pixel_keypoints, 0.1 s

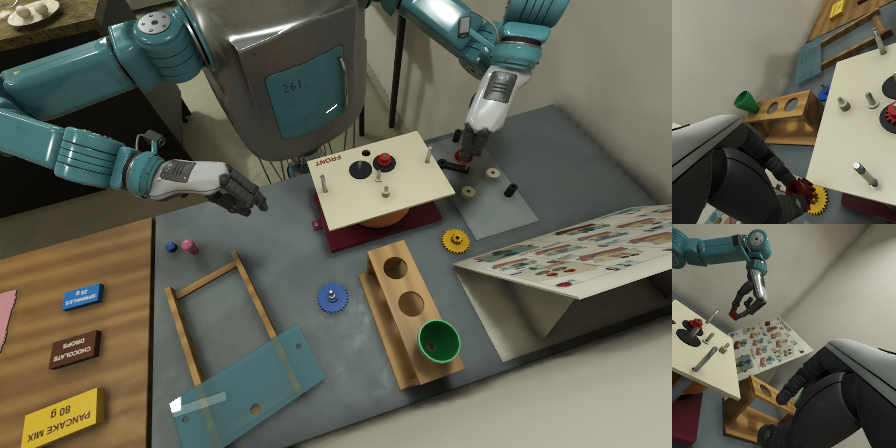R -137 -27 492, 56 47 68, 81 -16 -56, 15, tips 15 26 124, 15 68 125, 7 44 74. L 231 -128 529, 8 49 87, 41 -81 42, 3, tips 15 -32 124, 16 -57 126, 7 -44 63. Base. Camera 603, -8 -49 -87

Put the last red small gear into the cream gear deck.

R350407501409477500423471500t500500500i500500500m500500500 L618291491602377491599387496t502489497i502512496m500500500 B500500500
